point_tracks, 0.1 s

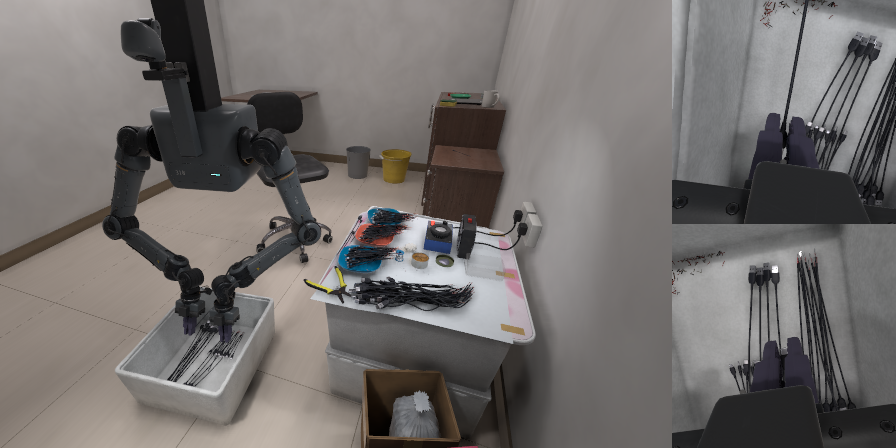R -558 406 1190, -11 98 17, -97 -14 18, 8. L -414 426 1172, -5 97 26, -98 -10 18, 9. Base. Camera 1144, -1 -87 -49
0: (189.6, 300.1, 1.170)
1: (192.0, 330.3, 1.187)
2: (185.4, 328.9, 1.192)
10: (223.2, 307.9, 1.141)
11: (221.1, 335.9, 1.174)
12: (228.3, 337.1, 1.169)
base: (0.000, 0.000, 0.000)

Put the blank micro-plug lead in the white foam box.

0: (192.6, 309.7, 1.195)
1: (194.1, 339.0, 1.213)
2: (189.5, 337.9, 1.217)
10: (225.7, 317.7, 1.166)
11: (224.5, 345.0, 1.198)
12: (229.3, 345.9, 1.195)
